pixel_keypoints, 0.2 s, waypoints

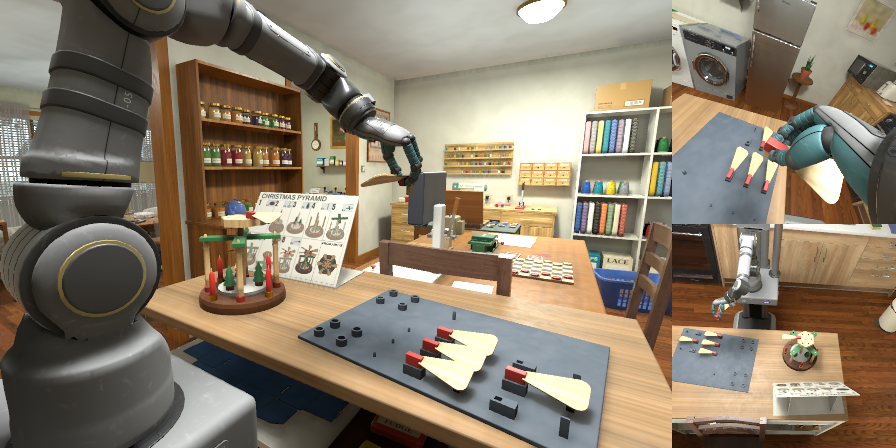R 118 -79 581, 33 85 41, 64 12 -76, 8, tips 13 29 105, 20 50 105, 5 49 105. Base. Camera 1190, 0 -99 -16

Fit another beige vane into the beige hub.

R549325499564429494573430504t501509497i499496499m500495498 B499542493
